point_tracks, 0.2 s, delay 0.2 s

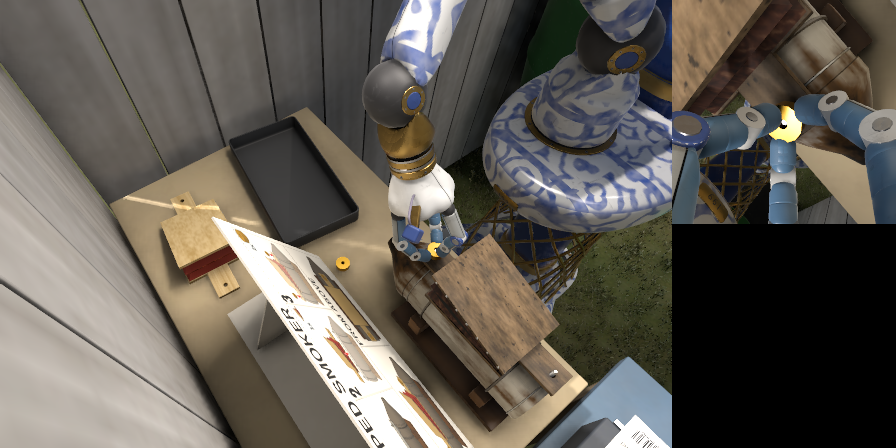R 147 35 648, 32 73 61, -69 -26 68, 15, tips 0 -11 143, 15 7 146, -16 9 146. Base. Camera 719, -1 -55 -83
0: (417.6, 183.4, 0.575)
1: (444.2, 250.1, 0.637)
2: (424.6, 243.1, 0.660)
3: (0.000, -0.011, 0.143)
4: (0.015, 0.007, 0.146)
5: (-0.016, 0.009, 0.146)
base: (0.000, 0.000, 0.000)

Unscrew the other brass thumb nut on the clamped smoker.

0: (416.7, 204.2, 0.556)
1: (442.1, 246.2, 0.646)
2: (428.8, 249.2, 0.652)
3: (0.000, 0.000, 0.137)
4: (-0.005, -0.003, 0.133)
5: (0.004, -0.003, 0.133)
